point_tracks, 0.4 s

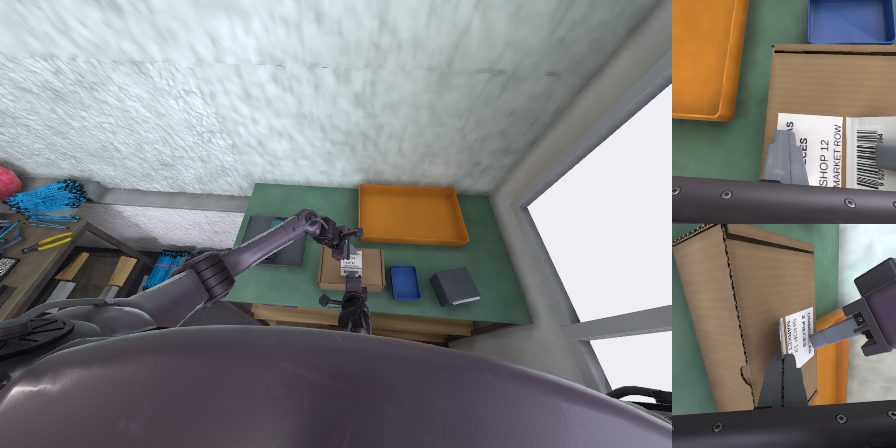R 57 180 805, 5 -39 92, 3 -92 -39, 0. L 65 102 858, 48 39 79, -6 91 -41, 0. Base. Head 6 57. Camera 875, 0 -54 -84
0: (351.9, 297.9, 0.694)
1: (351.0, 276.8, 0.809)
2: (351.3, 272.0, 0.801)
10: (337.1, 239.7, 0.764)
11: (352.2, 252.9, 0.854)
12: (352.4, 247.8, 0.863)
base: (0.000, 0.000, 0.000)
head: (0.110, 0.999)

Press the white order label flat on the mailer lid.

0: (351.7, 298.2, 0.693)
1: (350.8, 278.7, 0.810)
2: (351.3, 270.7, 0.797)
10: (337.1, 240.5, 0.768)
11: (352.1, 253.6, 0.859)
12: (352.2, 248.5, 0.867)
head: (0.109, 0.999)
